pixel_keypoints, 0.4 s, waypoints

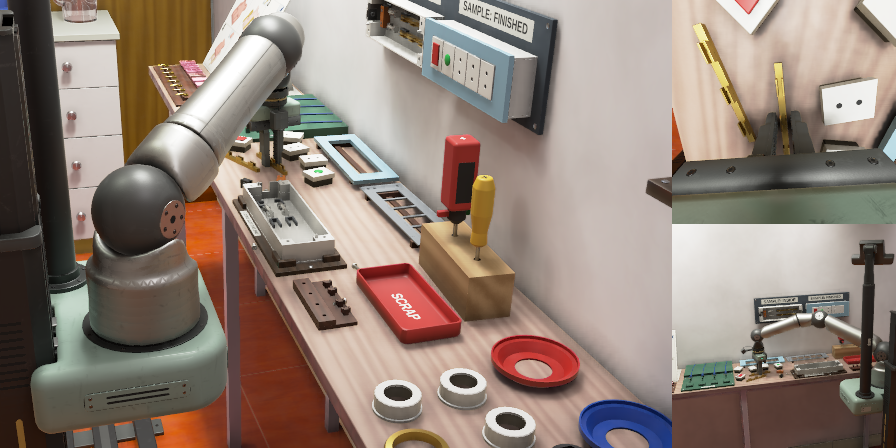R -133 -133 1799, -3 92 40, 86 -18 47, 16. Base. Camera 619, 3 -92 -40

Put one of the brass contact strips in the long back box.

R435318500430403502440402498 B500500500
